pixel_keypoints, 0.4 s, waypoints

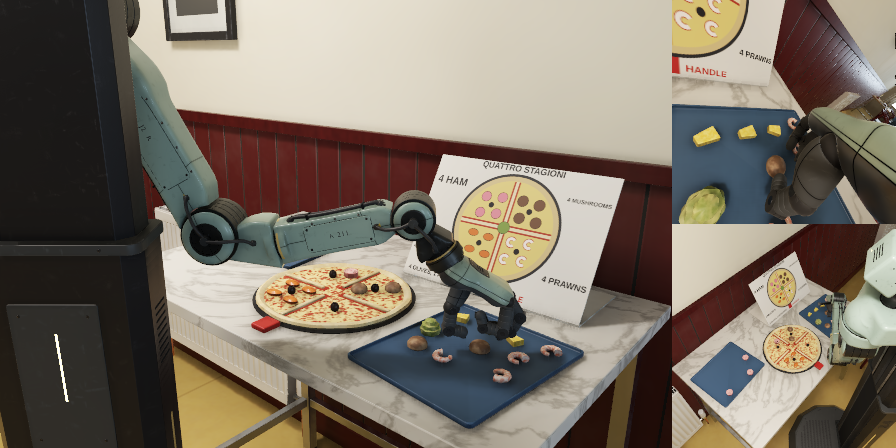R 254 203 1039, 1 96 29, 99 3 -12, 27, tips 22 24 129, 22 89 131, 8 52 90, -13 48 80. Base. Camera 1390, -1 -96 -29

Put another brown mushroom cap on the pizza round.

R647589504630682504655684504t500500500m500500500r500500499 B500500500
